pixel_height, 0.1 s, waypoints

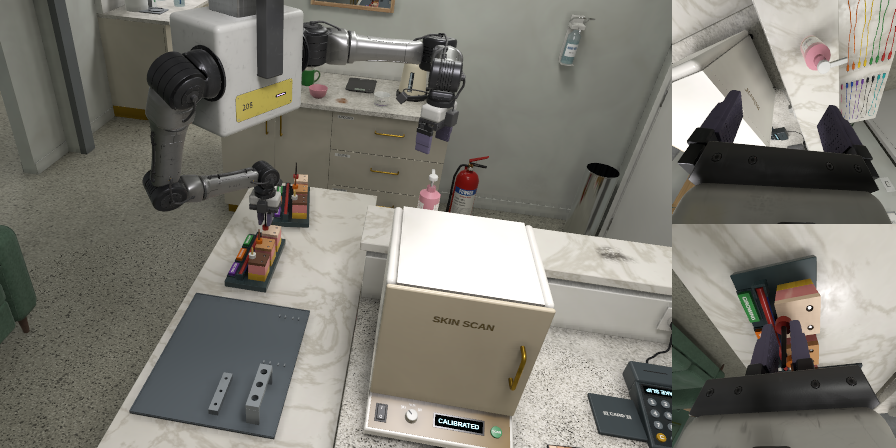R -169 1003 1490, 1 100 1, 99 0 -15, 18. L 291 575 1260, 0 100 0, 62 0 79, 94. Base. Camera 1134, 4 56 83, 100 -7 0

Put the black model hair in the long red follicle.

R264208173500500501540 B500500500
